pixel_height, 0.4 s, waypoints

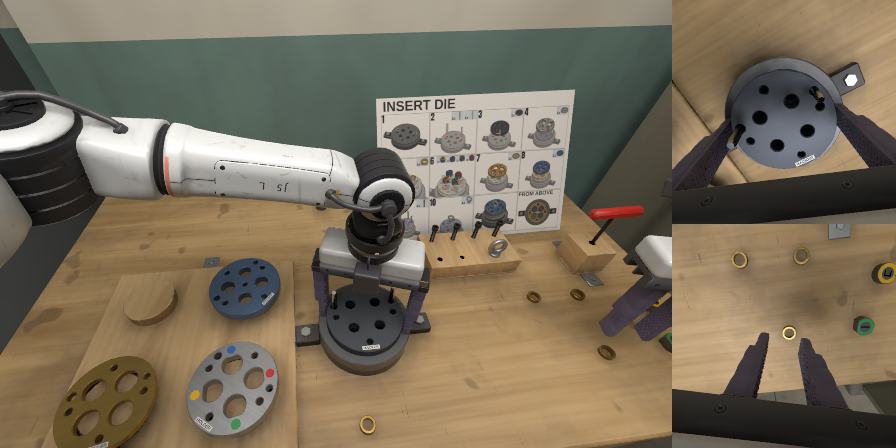R 433 431 235, 1 100 0, 99 -1 -14, 38. L 46 455 270, 0 100 0, 97 0 -24, 123. Base. Camera 501, 0 68 73, 100 0 0

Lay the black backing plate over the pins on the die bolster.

R627327069 L364314045500500500505 B500500500
